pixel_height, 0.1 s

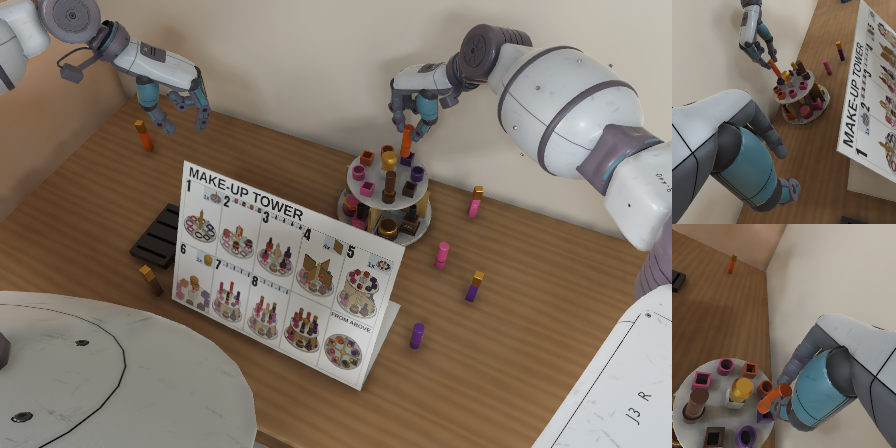R 132 696 749, -5 100 1, -68 -4 73, 5, tips 22 39 153, 24 73 155, 9 56 79. L -286 636 702, 0 100 0, -98 0 -20, 17, tips 22 -32 153, 23 -84 155, 9 -54 92. Base. Camera 923, -1 80 60, 100 1 0

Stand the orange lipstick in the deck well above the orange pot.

R393120222502506499495t503517495i503484494m500499501 L183123287500500500499t500500500i500500500m500500500
